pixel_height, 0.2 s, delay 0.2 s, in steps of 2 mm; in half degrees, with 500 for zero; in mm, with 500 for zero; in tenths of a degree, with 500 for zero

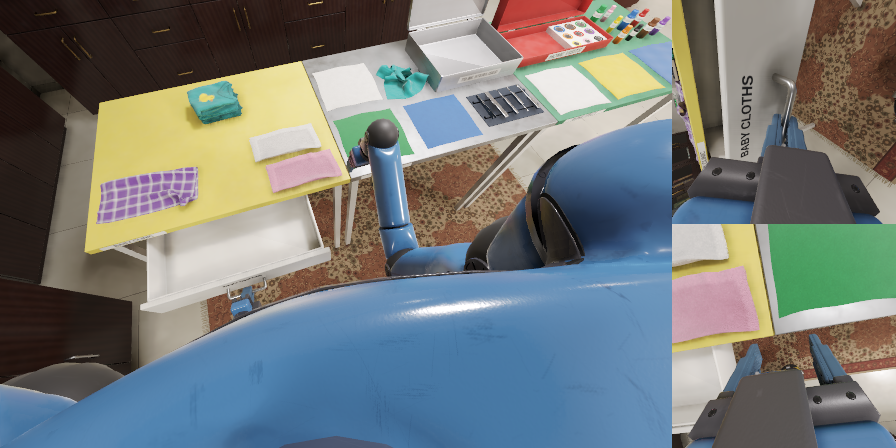R 79 652 510, -12 93 35, 95 0 31, 69. L -289 833 134, -23 66 71, 21 75 -63, 10. Base. Camera 1564, 0 91 42, 100 0 0

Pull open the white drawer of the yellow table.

R361164456500500500500 L247291366500501500490 B499500500
